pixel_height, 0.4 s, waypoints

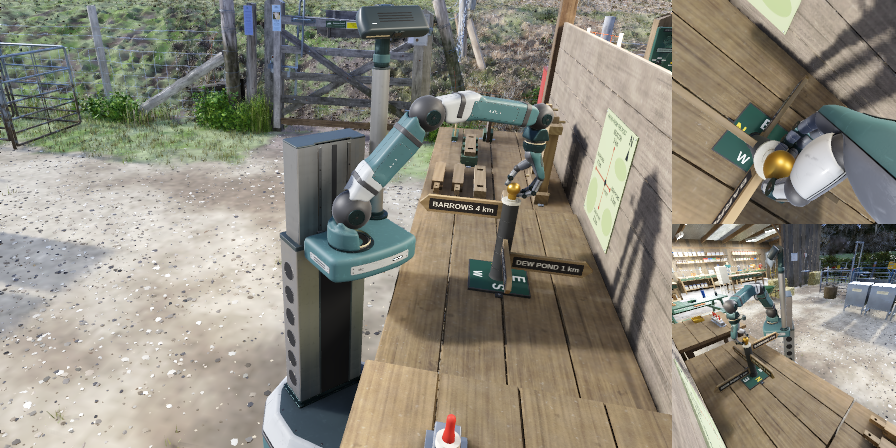R 573 591 1471, -57 80 20, 75 60 -27, 33, tips 14 23 124, 21 70 125, 4 71 125. Base. Camera 931, 0 44 90, 100 -1 0

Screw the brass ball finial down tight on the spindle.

R514187341500607501485t503515497i499491498m500494499
